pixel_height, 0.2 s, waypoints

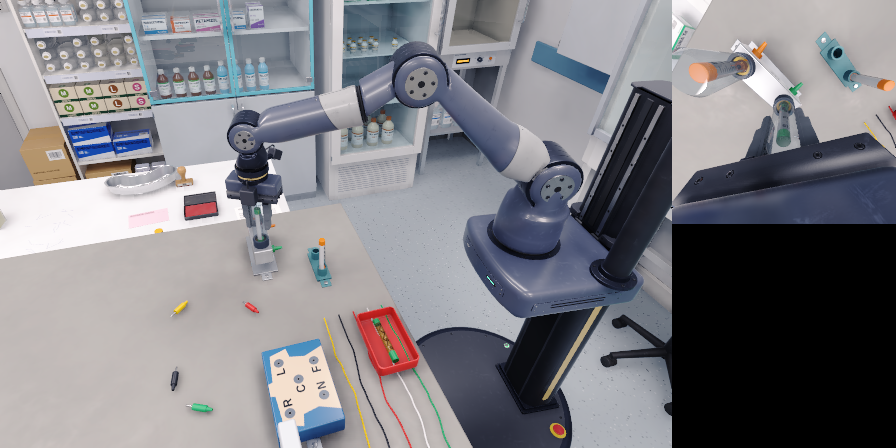R -168 593 766, 0 100 0, 98 0 -19, 32. Base. Camera 730, 1 61 79, 100 -1 0

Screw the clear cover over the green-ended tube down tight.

R258221137500561500468 B500500500
